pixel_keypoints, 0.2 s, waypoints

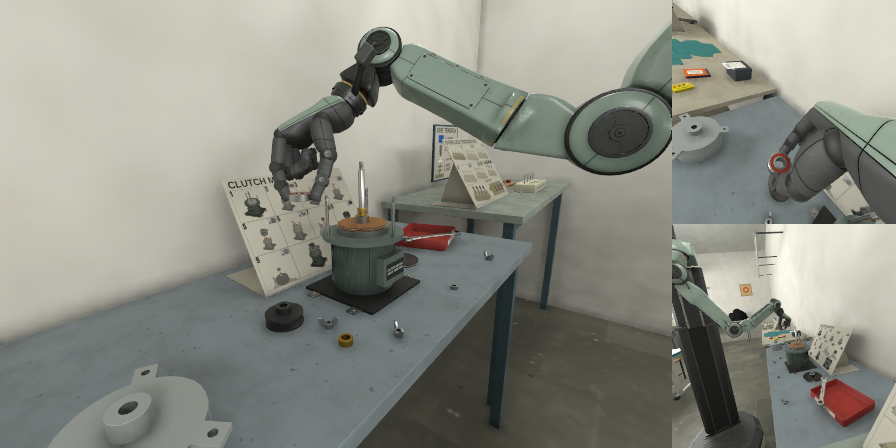R -59 -54 513, -5 99 -10, -97 -2 23, 18, tips 19 30 148, 21 79 150, 8 54 76, -13 51 67. Base. Camera 337, -4 -97 -24

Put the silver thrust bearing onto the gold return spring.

R483330573486427578473427571t502512497i502487497m500500501r500500500 B500500500
